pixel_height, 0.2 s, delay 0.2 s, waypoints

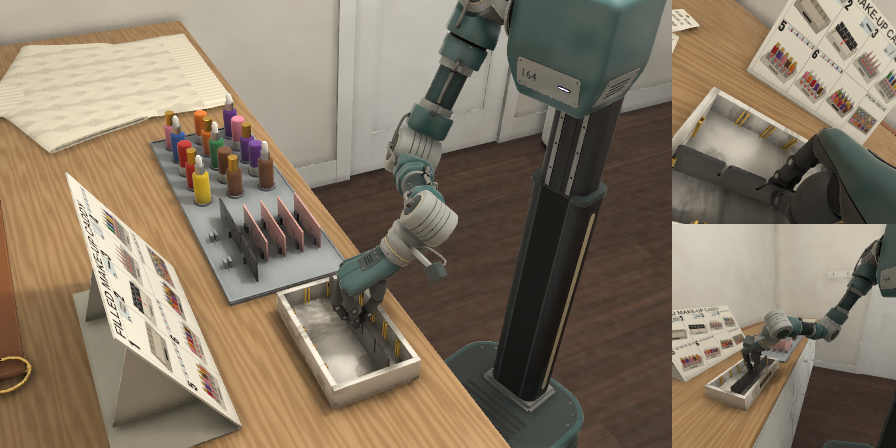R 51 860 879, -6 100 0, -97 -6 -23, 0, tips 14 39 124, 24 50 126, 6 55 125, -10 43 56, -22 42 51. Base. Camera 913, 1 60 80, 100 -2 0

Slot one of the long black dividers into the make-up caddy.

R356318052500500500504t500496500i500505501m500503500r500499500l501499501 B499499500
